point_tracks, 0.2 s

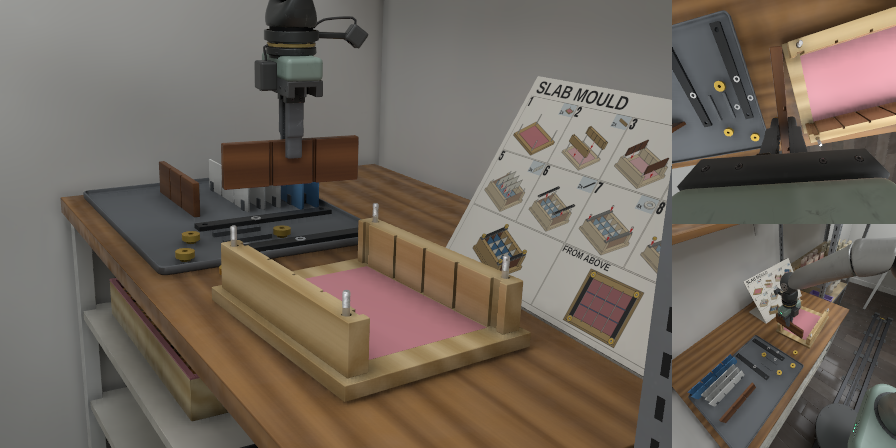R -59 -101 1098, -2 96 29, 37 28 -89, 11. Base. Camera 400, 2 -96 -29
0: (290.3, 53.9, 1.063)
1: (286.2, 144.1, 1.112)
2: (293.9, 148.7, 1.084)
base: (0.000, 0.000, 0.000)

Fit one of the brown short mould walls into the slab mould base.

0: (302.0, 65.9, 1.033)
1: (298.0, 159.3, 1.075)
2: (305.3, 162.3, 1.058)
